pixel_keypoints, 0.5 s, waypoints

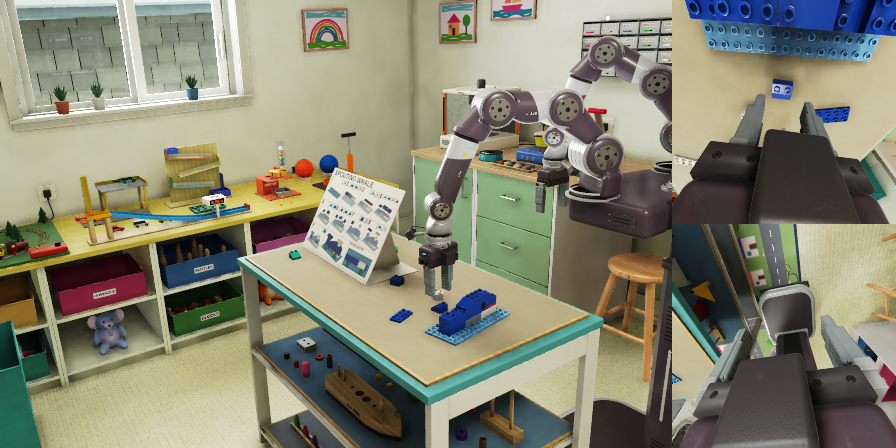R 687 -59 1909, 5 95 31, 85 -20 49, 94. L 269 168 1571, 5 95 31, -82 21 -53, 49. Base. Camera 731, -5 -95 -31

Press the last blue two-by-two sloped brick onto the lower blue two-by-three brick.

R715416500 L599538509589607508607596509 B500500500
